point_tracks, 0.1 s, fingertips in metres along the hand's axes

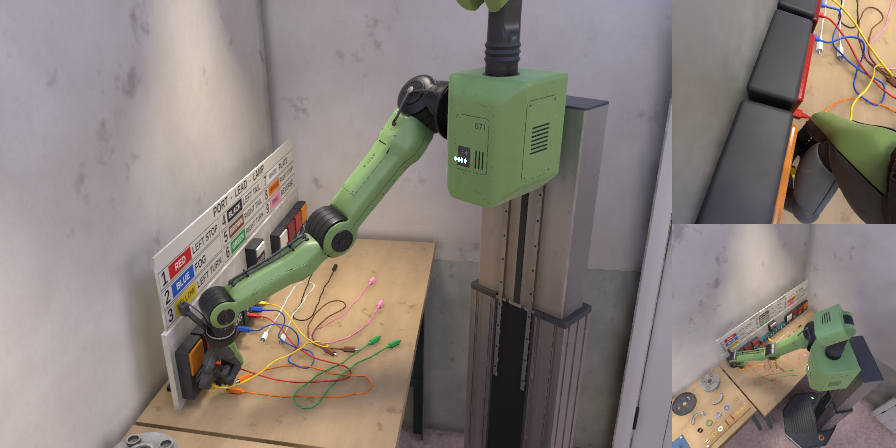R -278 366 1332, -35 94 -4, 40 19 90, 0, tips 15 35 105, 19 55 108, 7 45 63, -10 43 56. Base. Camera 877, -4 -92 -39
0: (227.7, 338.3, 1.337)
1: (205.6, 390.1, 1.323)
2: (211.0, 389.5, 1.341)
3 thumb: (0.015, 0.035, 0.105)
4 index: (0.019, 0.055, 0.108)
5 middle: (0.007, 0.045, 0.063)
6 ring: (-0.010, 0.043, 0.056)
base: (0.000, 0.000, 0.000)

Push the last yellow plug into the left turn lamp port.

0: (224.8, 337.9, 1.337)
1: (202.4, 389.7, 1.323)
2: (207.8, 389.2, 1.341)
3 thumb: (0.020, 0.056, 0.093)
4 index: (0.024, 0.034, 0.093)
5 middle: (0.007, 0.046, 0.062)
